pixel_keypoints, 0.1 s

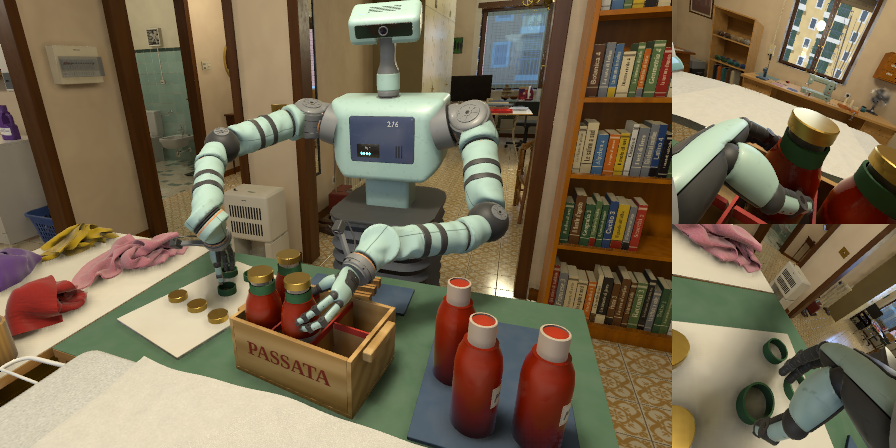R -278 123 1023, 4 93 36, 2 -36 93, 55, tips 12 6 104, 18 73 105, 3 73 106. L -59 150 712, -87 49 4, -14 -34 93, 58, tips 10 -6 105, 17 -76 107, 3 -78 105. Base. Camera 534, -3 -93 -36

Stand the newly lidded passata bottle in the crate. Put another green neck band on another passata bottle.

R382505500384581504392562497t500500500i500500500m500500500 L526574499465610490467639509t507460490i499522499m501518498 B500500500
